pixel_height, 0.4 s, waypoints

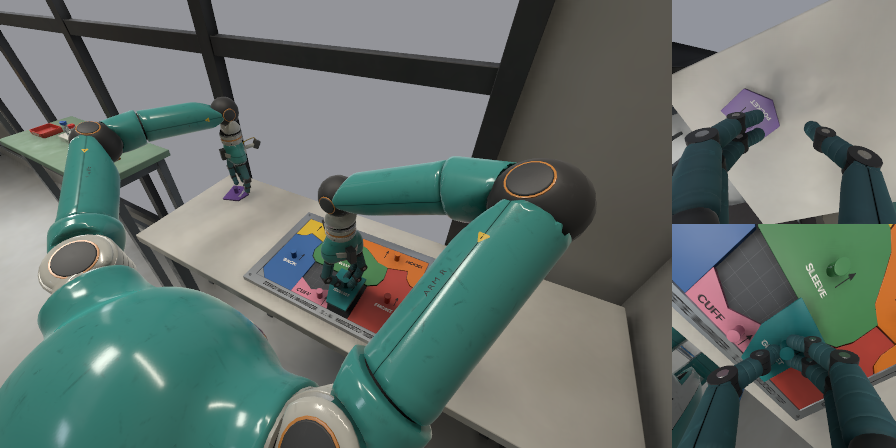R 10 545 430, 5 100 -1, 88 -4 47, 4, tips 0 -12 145, 12 11 146, -12 8 146. L -308 535 816, -2 100 2, 59 2 -81, 44, tips 0 31 146, 12 -30 146, -12 -29 147. Base. Camera 597, -1 66 75, 100 2 0

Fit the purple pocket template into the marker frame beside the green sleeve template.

R344280053500500500497t500502499i500498499m500499500 L234180054501504501499t500500500i500500500m500500500
